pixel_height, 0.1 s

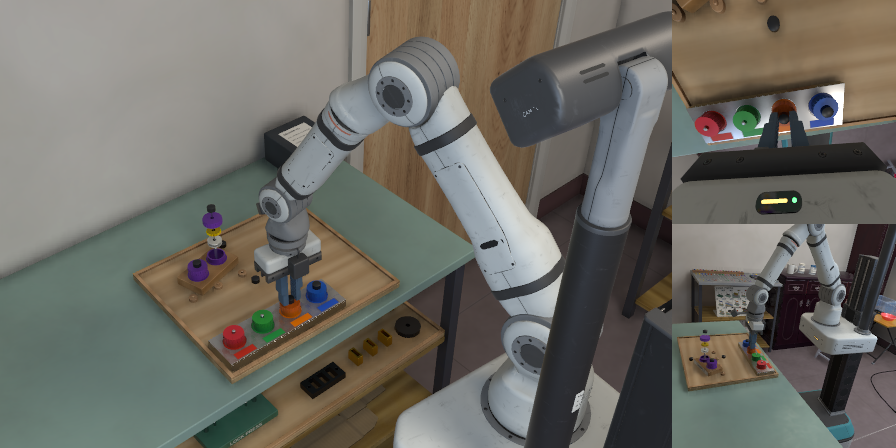R -79 1094 1155, 0 100 0, 82 0 57, 15. Base. Camera 1161, 0 63 78, 100 0 0

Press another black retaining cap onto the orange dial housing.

R289295065500500500485
